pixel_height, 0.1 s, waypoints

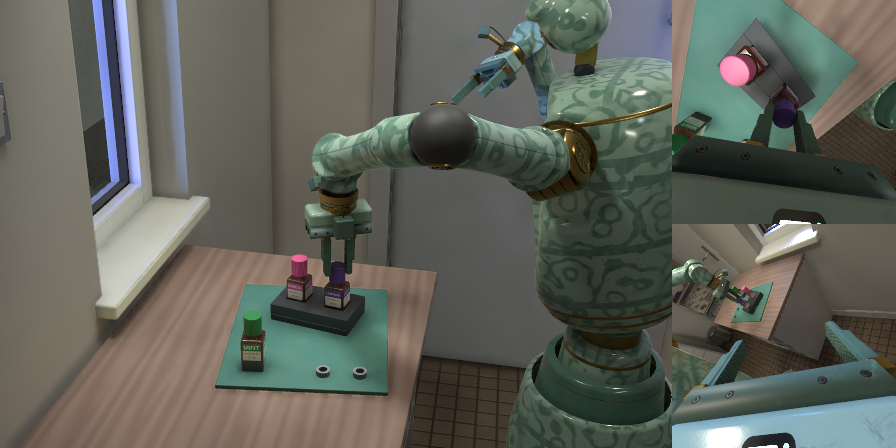R 315 565 1903, -69 51 -52, -36 39 85, 110. L 14 731 1373, 0 100 0, 97 0 25, 28. Base. Camera 849, 1 43 91, 100 -1 0

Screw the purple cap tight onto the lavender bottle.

R470094284 L337267117501575501492 B500500500
